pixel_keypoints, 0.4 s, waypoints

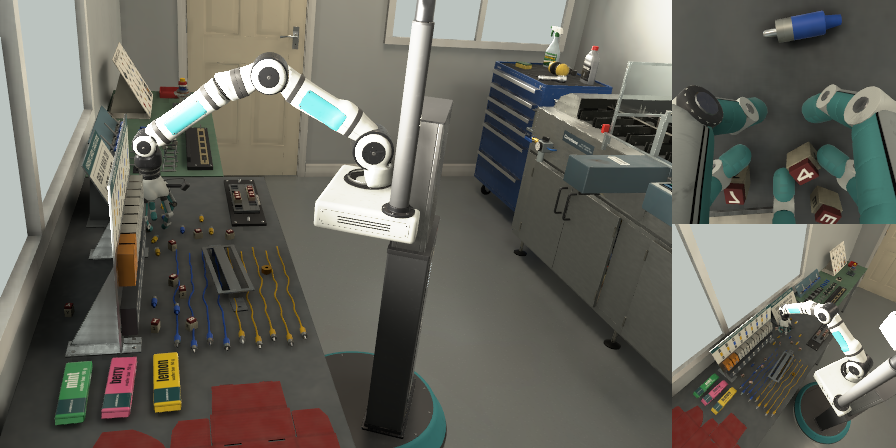R -544 -8 1930, -3 88 47, -77 28 -58, 53, tips 0 -34 147, 33 -11 146, 21 29 146, -20 28 147, -33 -11 146. Base. Camera 883, 8 -90 -42

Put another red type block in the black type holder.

R316442500330492499310500502t500503500i498500500m499498500r501498500l503501500 B500501500
